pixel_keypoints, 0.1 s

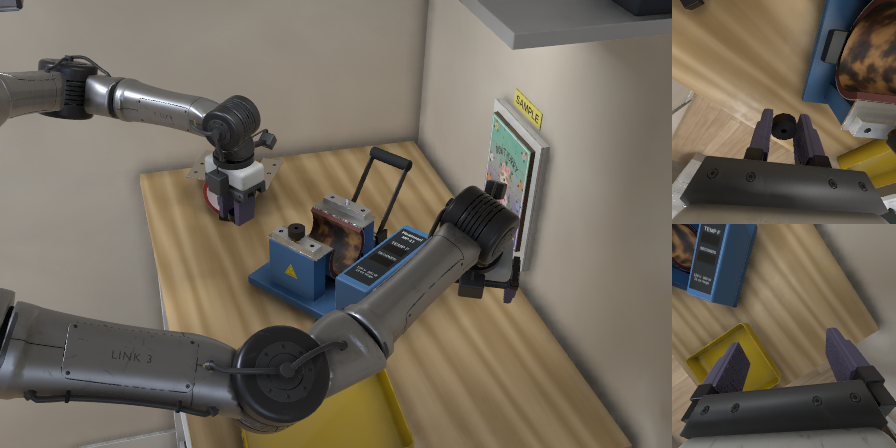R 185 81 1262, 7 46 88, 98 11 -13, 94. L -172 -22 1591, -1 83 56, 75 38 -55, 28. Camera 1003, 2 -83 -56

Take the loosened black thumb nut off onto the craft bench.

R638528500 L381409507387501510382494502
